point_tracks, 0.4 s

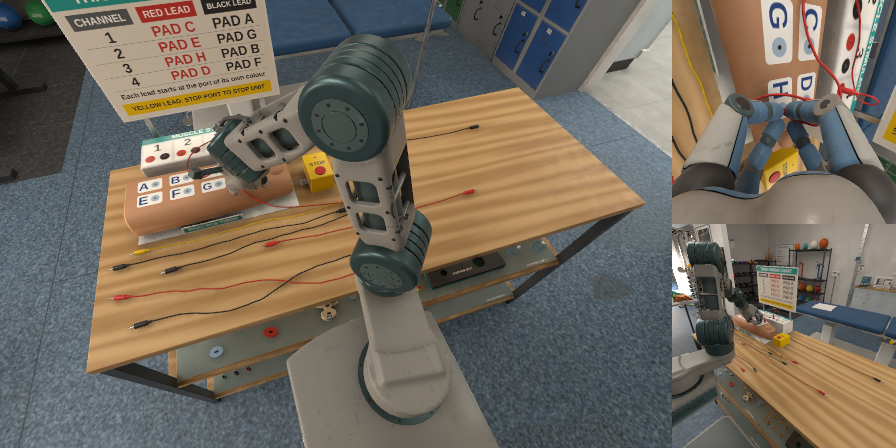R -224 -126 789, -22 -1 98, 51 -85 11, 14, tips 0 -14 156, 16 0 157, 0 19 157, -12 0 155. Base. Head -18 56. Camera 1526, 0 -56 -83
0: (242.8, 165.0, 0.672)
1: (242.5, 178.8, 0.787)
2: (249.8, 167.6, 0.790)
3: (0.000, -0.014, 0.156)
4: (0.016, 0.000, 0.157)
5: (0.000, 0.019, 0.157)
6: (-0.012, 0.000, 0.155)
base: (0.000, 0.000, 0.000)
head: (-0.316, 0.975)

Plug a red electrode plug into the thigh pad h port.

0: (241.7, 165.9, 0.673)
1: (243.2, 177.3, 0.789)
2: (247.5, 170.7, 0.791)
3: (0.000, -0.014, 0.155)
4: (0.010, 0.000, 0.154)
5: (0.000, 0.011, 0.154)
6: (-0.012, 0.000, 0.154)
head: (-0.314, 0.974)
